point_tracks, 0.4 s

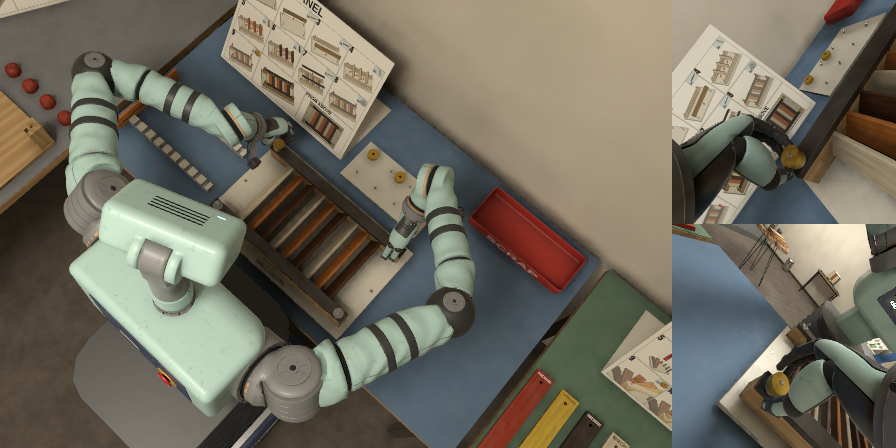R 138 52 1467, -5 32 95, -65 71 -27, 38, tips 12 14 105, 20 64 105, 6 65 105. L -136 -190 1533, -5 31 95, -81 54 -22, 15, tips 3 -29 102, 21 -58 105, 5 -55 104. Base. Camera 2305, 5 -32 -95
0: (405.1, 229.5, 1.353)
1: (405.0, 236.8, 1.475)
2: (388.7, 255.5, 1.459)
3: (0.012, 0.014, 0.105)
4: (0.020, 0.064, 0.105)
5: (0.006, 0.065, 0.105)
10: (274.9, 118.0, 1.419)
11: (270.4, 145.7, 1.529)
12: (282.9, 138.0, 1.537)
13: (0.003, -0.029, 0.102)
14: (0.021, -0.058, 0.105)
15: (0.005, -0.055, 0.104)
base: (0.000, 0.000, 0.000)

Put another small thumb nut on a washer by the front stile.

0: (405.5, 230.0, 1.353)
1: (405.4, 237.2, 1.475)
2: (389.0, 256.0, 1.459)
3: (0.012, 0.013, 0.105)
10: (275.6, 119.1, 1.418)
11: (266.4, 149.7, 1.525)
12: (287.8, 136.5, 1.539)
13: (0.013, -0.014, 0.104)
14: (0.020, -0.065, 0.105)
15: (0.005, -0.065, 0.104)
